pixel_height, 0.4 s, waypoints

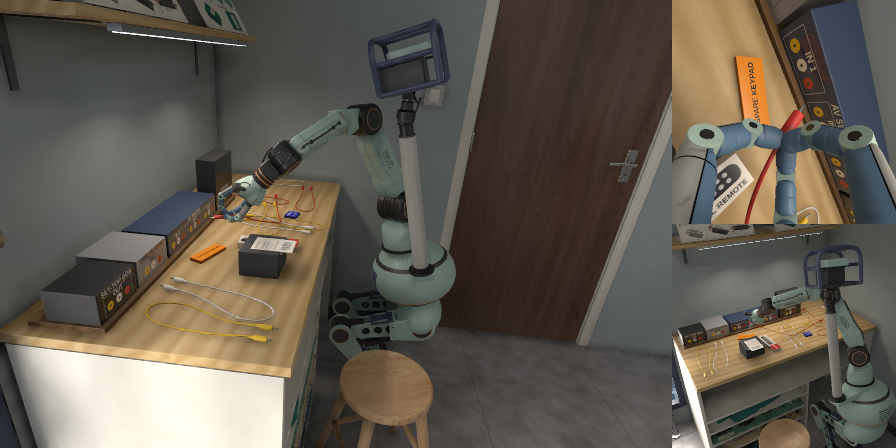R -295 453 1082, -68 73 -7, -45 -34 82, 0, tips 0 -9 134, 4 3 131, -8 7 134. Base. Camera 569, 3 39 92, 100 -7 0

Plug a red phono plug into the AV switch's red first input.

R205235052501527506503t500514489i485491487m519487482 B500500500
